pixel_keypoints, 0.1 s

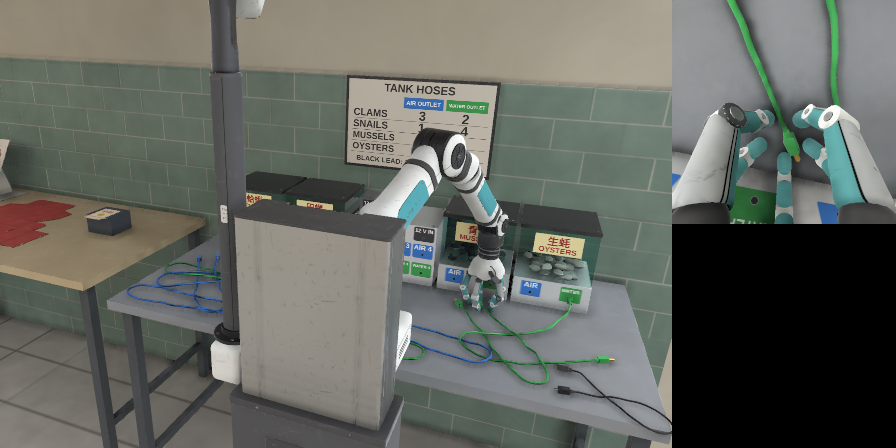R 434 232 1562, -2 94 34, -54 -30 78, 48, tips 0 -32 147, 29 -9 147, 19 26 147, -18 26 147, -28 -9 147. Base. Camera 751, 2 -94 -34

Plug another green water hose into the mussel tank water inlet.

R649562501654625498635609503t500498502i502499501m502502502r499502501l499500500 B500500500
